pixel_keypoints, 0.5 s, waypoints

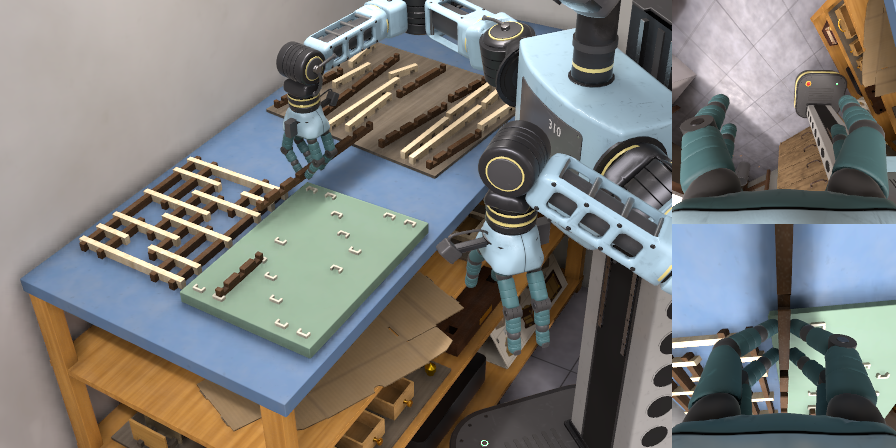R -50 -112 1877, 6 80 60, 78 34 -53, 6, tips 19 -11 130, 19 11 131, -19 11 131, -19 -11 131. L 213 103 1219, 6 80 60, -29 -56 77, 112, tips 19 65 131, 19 -65 131, -19 -65 131, -19 65 131. Base. Camera 1911, -6 -80 -60

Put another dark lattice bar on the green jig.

R417395439419475441428480443t500511495i500482492m500480490r500519491 L672509500646574500691673500i500500500m500500500r500500500 B500500500
